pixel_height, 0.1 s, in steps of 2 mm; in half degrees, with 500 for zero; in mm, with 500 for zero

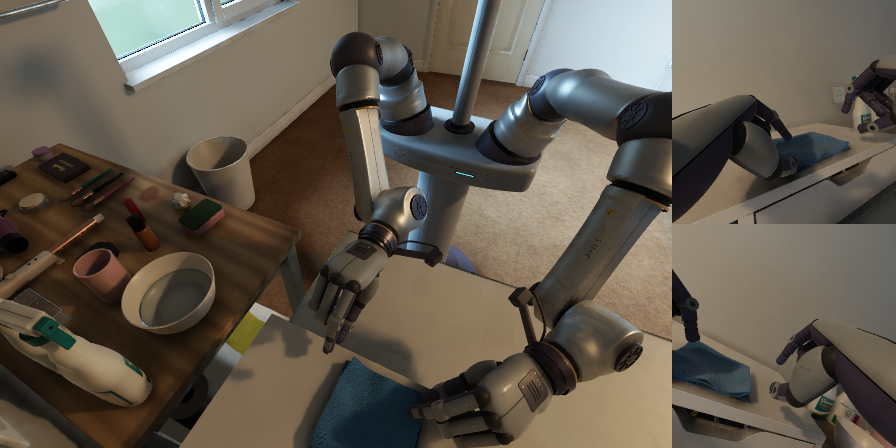R -26 459 210, -40 65 -65, -42 -76 -50, 10, tips 17 28 137, 25 74 138, 6 36 99, -11 30 88. L 98 492 125, -80 60 -2, 45 62 65, 9, tips 18 -30 137, 25 -74 138, 6 -36 99, -11 -31 88. Camera 1358, -3 73 69, 100 5 0

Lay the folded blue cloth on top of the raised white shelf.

R332332451502501499501t500499500i500500500m500500500r500501500 L426407432500500500506t496506500i500499500m500500500r500500501
